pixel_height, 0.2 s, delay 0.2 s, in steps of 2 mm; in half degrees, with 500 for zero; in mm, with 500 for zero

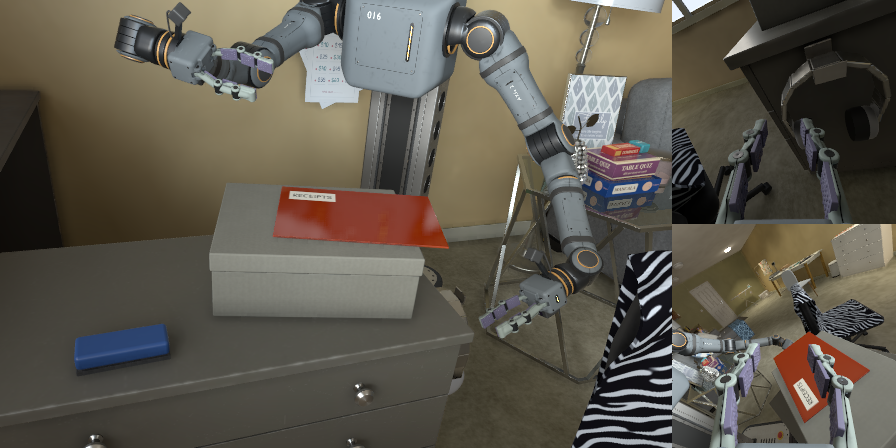R -120 201 902, 95 16 -27, -31 51 -80, 60. L 370 617 819, -82 37 -43, -33 31 89, 42. Camera 1210, 4 46 89, 100 -9 0

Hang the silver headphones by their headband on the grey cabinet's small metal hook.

R255078504 L506316301499500501538
